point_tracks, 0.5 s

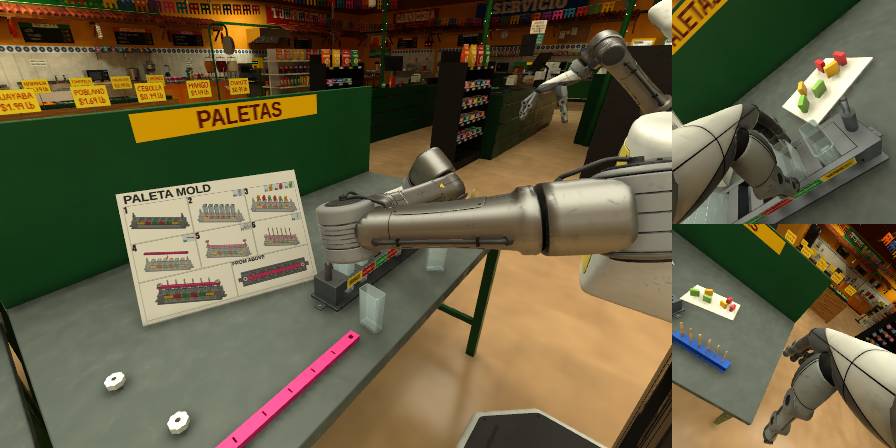R 686 -352 1097, 1 90 44, -75 -28 60, 104, tips 9 -10 133, 25 112 135, 7 113 135, -11 113 131. L 166 11 963, 2 90 44, 74 28 -61, 50, tips 13 -15 134, 26 -81 135, 7 -81 135, -11 -47 60. Base. Camera 1328, -1 -90 -44
0: (552.2, 77.1, 1.044)
1: (563.9, 118.4, 1.059)
2: (521.9, 115.0, 1.134)
3: (0.009, -0.010, 0.133)
4: (0.025, 0.112, 0.135)
5: (0.007, 0.113, 0.135)
6: (-0.011, 0.113, 0.131)
10: (394.7, 187.7, 0.910)
11: (402.5, 230.2, 0.941)
12: (382.1, 223.3, 0.984)
13: (0.013, -0.015, 0.134)
14: (0.026, -0.081, 0.135)
15: (0.007, -0.081, 0.135)
16: (-0.011, -0.047, 0.060)
base: (0.000, 0.000, 0.000)

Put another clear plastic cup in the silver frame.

0: (552.0, 77.1, 1.044)
1: (563.7, 118.4, 1.060)
2: (521.8, 115.0, 1.134)
10: (394.6, 187.9, 0.910)
11: (403.9, 230.9, 0.939)
12: (380.9, 223.0, 0.987)
13: (0.012, -0.009, 0.134)
14: (0.026, -0.087, 0.135)
15: (0.007, -0.087, 0.135)
